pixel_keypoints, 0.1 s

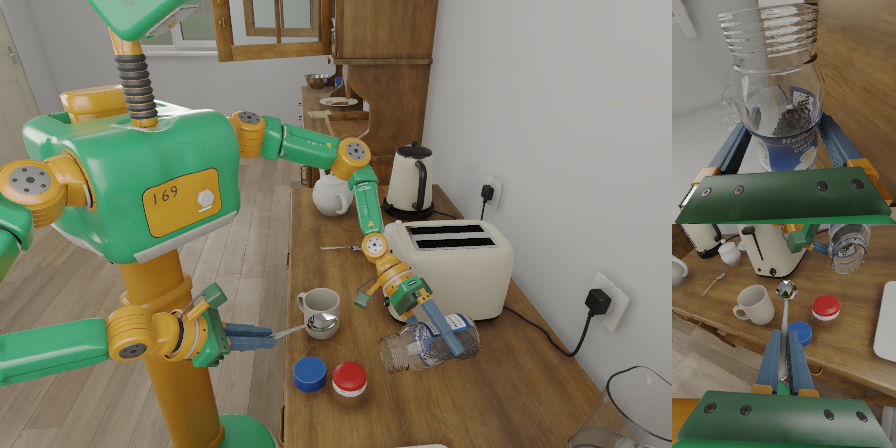R -120 195 665, 63 24 74, 44 67 -59, 10. L 192 226 675, 49 78 -39, -16 52 84, 73. Camera 1419, 1 -87 -49

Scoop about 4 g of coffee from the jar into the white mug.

R369688476436690452440705455 L570603500599698494618681506
